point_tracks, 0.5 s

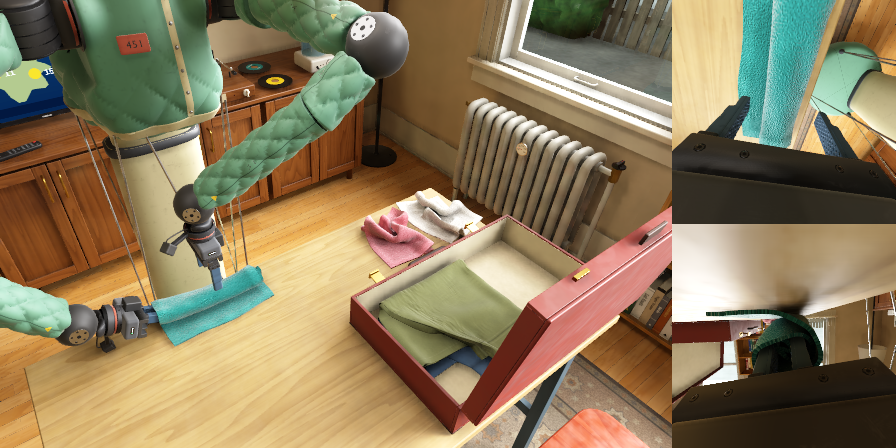R -394 209 1173, 77 -3 64, -60 -37 71, 16. L -307 119 1189, 0 78 63, -56 -52 64, 88. Base. Camera 939, 1 -78 -63
0: (117.6, 317.7, 1.096)
1: (173.2, 314.0, 1.160)
2: (167.7, 306.5, 1.186)
10: (200.3, 234.1, 1.114)
11: (200.1, 259.3, 1.224)
12: (217.5, 285.3, 1.154)
base: (0.000, 0.000, 0.000)

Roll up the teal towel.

0: (117.6, 317.7, 1.096)
1: (173.1, 314.0, 1.160)
2: (167.6, 306.5, 1.186)
10: (200.6, 237.9, 1.121)
11: (200.3, 262.6, 1.231)
12: (217.8, 288.7, 1.162)
